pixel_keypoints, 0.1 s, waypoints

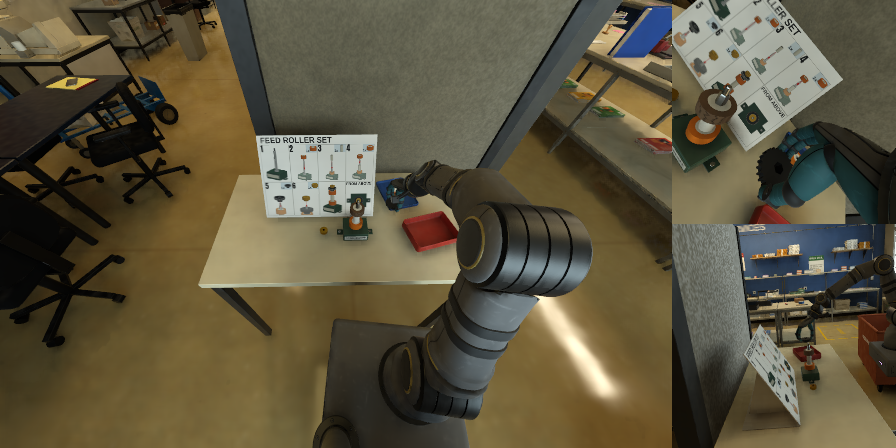R 187 -70 723, -1 61 79, -21 -77 60, 45, tips 13 10 104, 20 67 105, 5 67 105. Base. Camera 1510, 0 -61 -79

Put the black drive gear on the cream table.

R565434534559483536553467523t502522496i499489498m500489497 B500500500
